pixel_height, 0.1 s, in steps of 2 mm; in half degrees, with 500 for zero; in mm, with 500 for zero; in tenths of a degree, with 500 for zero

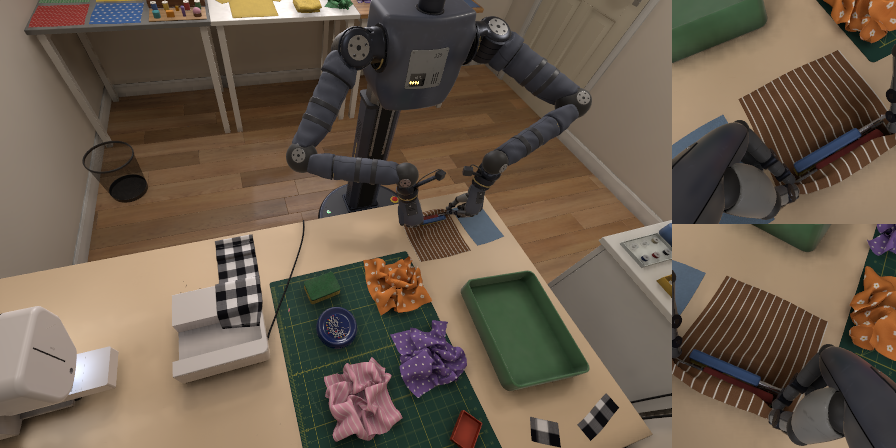R 331 883 680, 18 85 49, 26 44 -86, 0, tips 15 37 125, 17 50 125, 7 45 63, -10 43 56, -22 42 51. L 470 883 718, -41 85 34, -20 -45 87, 0, tips 15 -39 125, 16 -52 126, 7 -45 63, -10 -43 56, -22 -42 52. Base. Camera 1677, 6 81 58, 100 -8 0

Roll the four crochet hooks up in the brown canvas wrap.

R413218397507500501500t502516494i503485494m500500500r500500500l500500500 L450211397507500501500t501490497i502511496m500500499r500501500l501501500 B500500500
